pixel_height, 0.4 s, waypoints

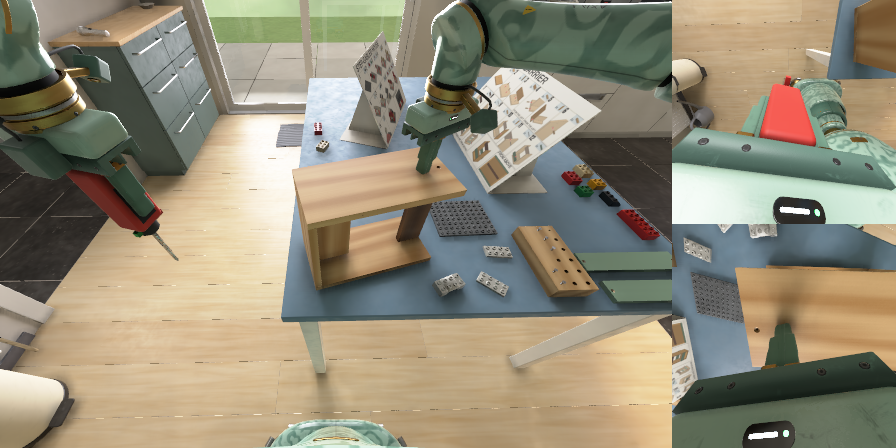R 168 297 395, 0 100 1, -86 1 -51, 0. L -283 241 242, -2 100 1, 97 2 -23, 42. Base. Head 0 50. Camera 549, 0 77 64, 100 0 0

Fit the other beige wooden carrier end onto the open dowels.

R424163257499500500500 L125200308500500500490 B500500500
